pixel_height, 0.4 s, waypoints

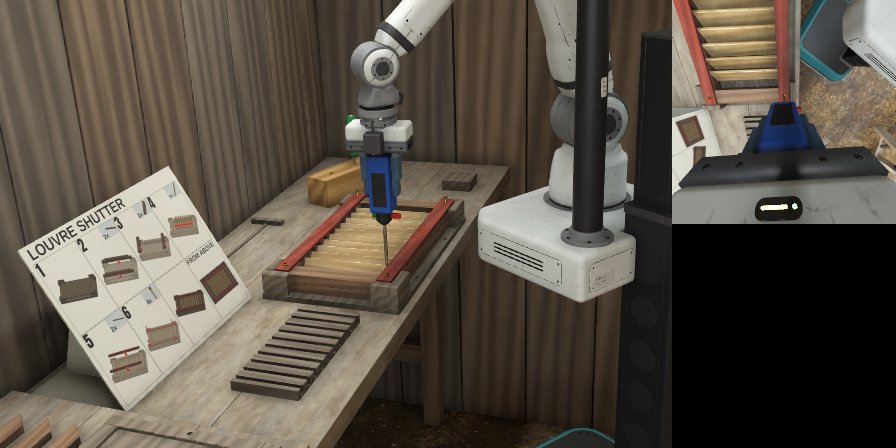R 45 538 1546, 0 100 1, 95 0 -33, 42. Base. Camera 769, -3 36 93, 100 7 0

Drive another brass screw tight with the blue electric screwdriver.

R394161257500509500488 B500500500
